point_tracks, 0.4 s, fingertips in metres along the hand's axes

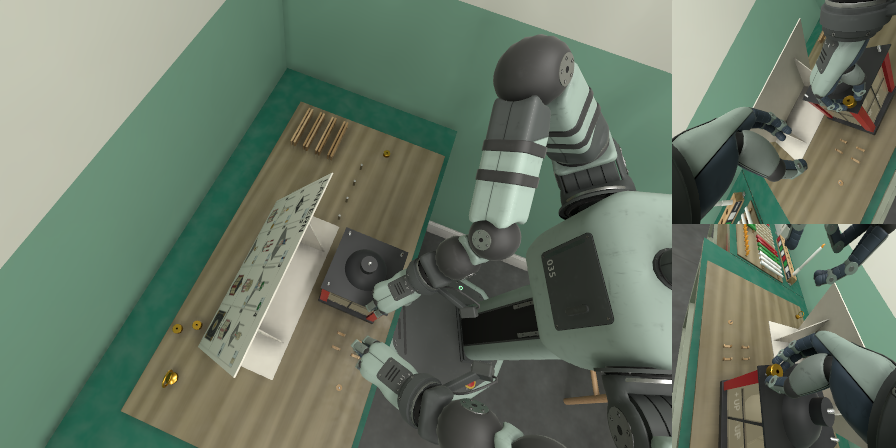R 100 165 676, -7 38 92, -92 33 -20, 15, tips 13 25 105, 20 52 106, 5 52 106, -8 36 46. L 68 227 553, -9 38 92, 74 64 -19, 39, tips 13 -14 104, 20 -66 105, 6 -66 105, -8 -34 55. Base. Camera 880, 8 -38 -92
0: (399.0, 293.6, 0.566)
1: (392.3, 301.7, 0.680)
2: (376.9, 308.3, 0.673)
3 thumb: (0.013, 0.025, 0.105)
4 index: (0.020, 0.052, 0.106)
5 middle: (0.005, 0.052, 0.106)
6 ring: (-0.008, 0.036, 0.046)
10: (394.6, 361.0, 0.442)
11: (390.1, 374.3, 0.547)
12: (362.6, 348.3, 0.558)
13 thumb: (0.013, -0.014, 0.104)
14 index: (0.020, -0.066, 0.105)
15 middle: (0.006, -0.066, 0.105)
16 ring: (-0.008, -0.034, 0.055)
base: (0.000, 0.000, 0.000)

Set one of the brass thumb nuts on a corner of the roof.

0: (397.8, 294.6, 0.573)
1: (388.2, 303.8, 0.686)
2: (379.4, 307.6, 0.682)
3 thumb: (0.013, 0.036, 0.102)
4 index: (0.019, 0.046, 0.104)
5 middle: (0.005, 0.047, 0.103)
10: (394.6, 361.0, 0.442)
11: (390.1, 374.3, 0.547)
12: (362.5, 348.2, 0.558)
14 index: (0.021, -0.066, 0.105)
